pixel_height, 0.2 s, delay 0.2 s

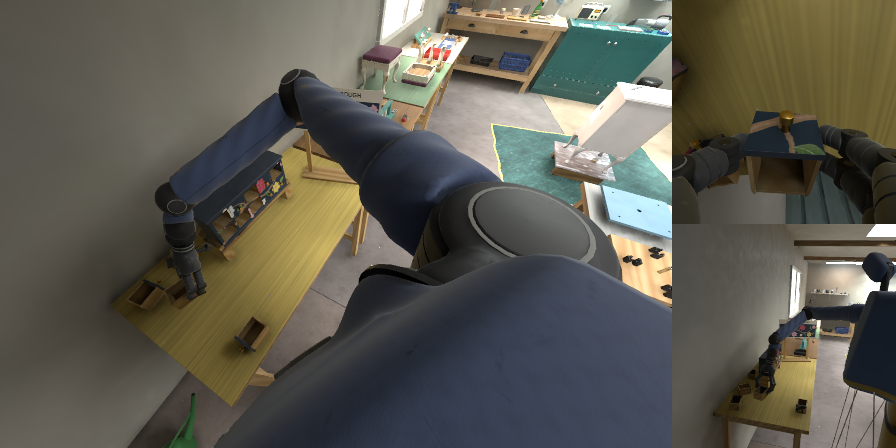R -520 764 304, -27 92 -29, 73 0 -68, 65, tips 0 -44 176, 15 43 178, -15 43 178. Base. Camera 864, 0 80 60, 100 0 0

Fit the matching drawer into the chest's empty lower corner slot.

R190281121500509500485t500515497i500489498m500489498 B500500500
